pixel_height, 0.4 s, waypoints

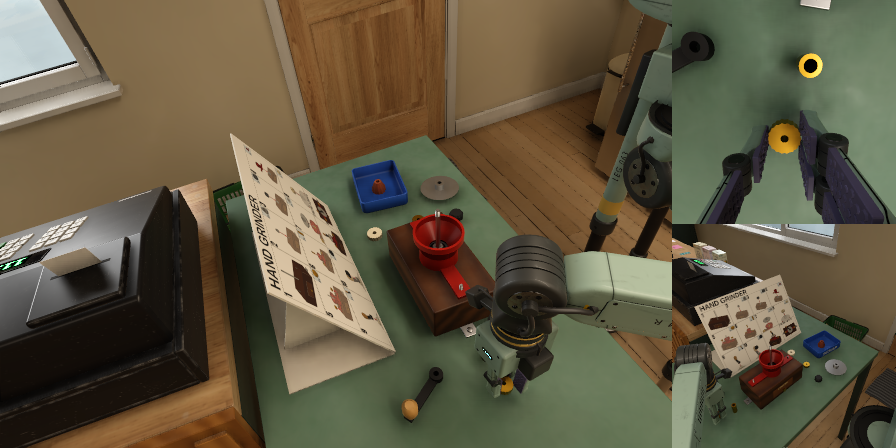R 140 629 280, 0 100 0, 91 0 42, 25. Base. Camera 672, -12 69 72, 98 17 0

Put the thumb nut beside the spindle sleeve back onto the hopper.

R502356090500421500475
